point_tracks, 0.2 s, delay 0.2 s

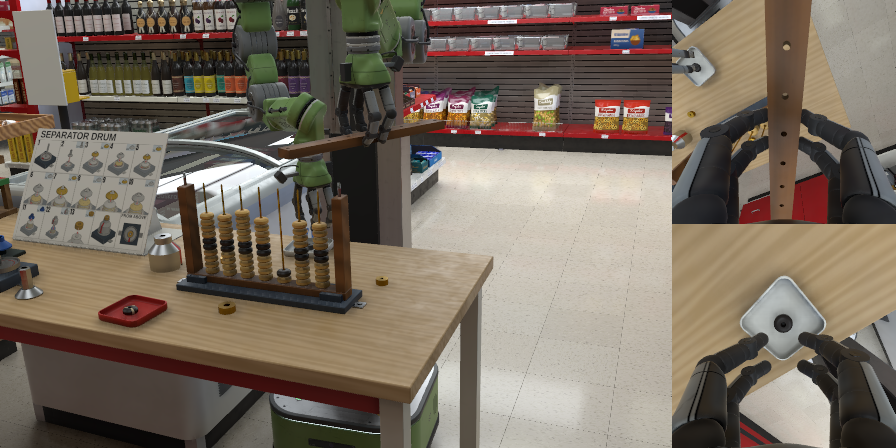R -48 -6 1669, 7 94 33, -52 -25 82, 33, tips 19 -24 147, 18 24 147, -18 23 146, -18 -24 147. L 56 -161 1312, 5 95 31, 59 22 -78, 27, tips 18 22 146, 18 -22 146, -18 -22 146, -18 22 146. Base. Camera 1372, -5 -95 -31
0: (310.3, 170.5, 1.630)
1: (320.0, 223.3, 1.647)
2: (308.7, 217.8, 1.690)
3: (0.019, -0.024, 0.147)
4: (0.018, 0.024, 0.147)
5: (-0.018, 0.023, 0.146)
6: (-0.018, -0.024, 0.147)
10: (363.1, 68.1, 1.275)
11: (373.7, 136.6, 1.294)
12: (357.5, 133.3, 1.330)
13: (0.018, 0.022, 0.146)
14: (0.018, -0.022, 0.146)
15: (-0.018, -0.022, 0.146)
16: (-0.018, 0.022, 0.146)
base: (0.000, 0.000, 0.000)

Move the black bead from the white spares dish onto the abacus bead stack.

0: (306.6, 171.7, 1.633)
1: (321.0, 222.3, 1.663)
2: (301.6, 220.0, 1.687)
3: (0.019, -0.025, 0.147)
5: (-0.018, 0.024, 0.146)
10: (363.1, 67.8, 1.275)
11: (371.1, 135.8, 1.299)
12: (359.9, 133.6, 1.324)
13: (0.018, -0.001, 0.136)
14: (0.019, 0.011, 0.130)
15: (-0.019, 0.009, 0.132)
16: (-0.017, -0.009, 0.132)
